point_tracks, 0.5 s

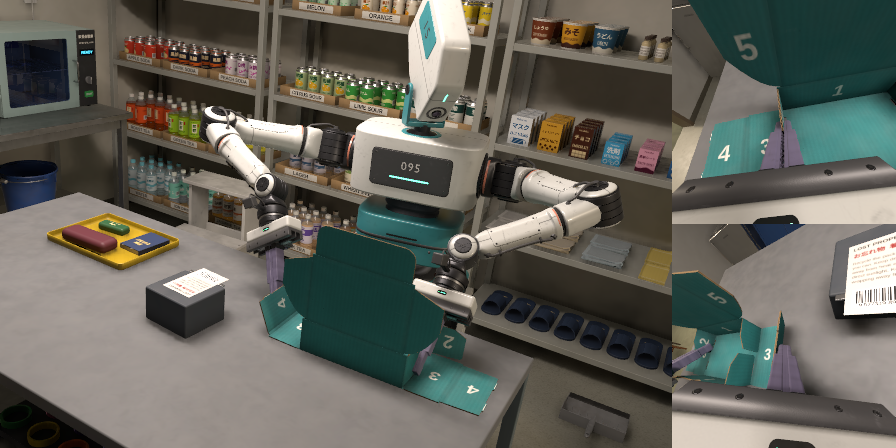R -125 156 1385, 9 91 -40, -77 31 55, 0. L 150 272 1240, -43 83 -35, -86 -26 44, 3. Base. Camera 718, 9 -92 -37
0: (273.4, 244.1, 1.433)
1: (279.5, 295.2, 1.380)
2: (272.8, 297.5, 1.391)
10: (436.8, 310.3, 1.282)
11: (408.0, 363.5, 1.245)
12: (418.8, 367.7, 1.235)
base: (0.000, 0.000, 0.000)

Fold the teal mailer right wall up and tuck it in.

0: (273.9, 245.3, 1.431)
1: (280.6, 296.1, 1.377)
2: (273.7, 298.6, 1.388)
10: (435.7, 315.7, 1.286)
11: (406.8, 369.2, 1.252)
12: (417.9, 373.7, 1.241)
